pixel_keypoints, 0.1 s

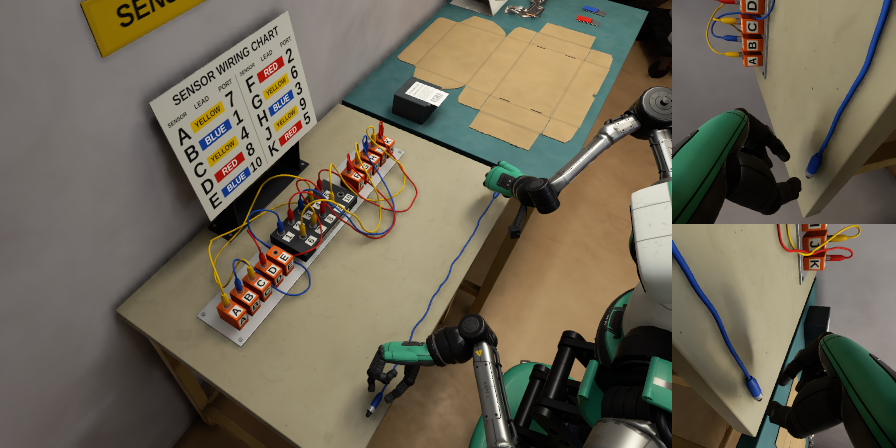R 440 -102 1257, 39 -4 92, -83 -44 33, 10, tips 15 29 124, 15 65 126, 7 44 74, -10 41 66, -21 39 59. L 87 322 908, -42 89 15, 83 45 -34, 10, tips 15 -29 124, 15 -65 125, 7 -43 74, -10 -40 66, -22 -39 59. Base. Camera 1805, 2 -63 -78

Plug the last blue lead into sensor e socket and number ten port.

R659440502666445503658440500t500500500i500501500m500500500r500500500l500500500 L571669502552756501535740503t499501500i500500500m500499500r500500499l501500500 B500500500
